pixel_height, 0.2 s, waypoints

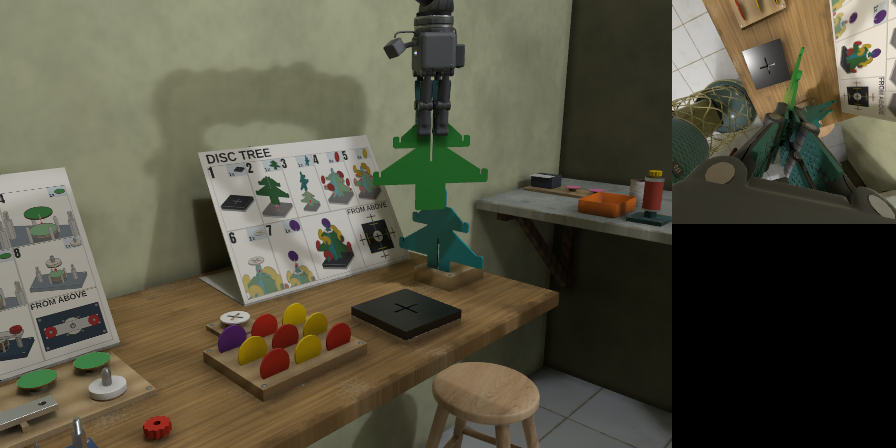R 159 92 990, 0 100 -1, -9 1 100, 3. Camera 411, 0 25 97, 100 2 0

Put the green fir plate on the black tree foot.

R418143293499467501497
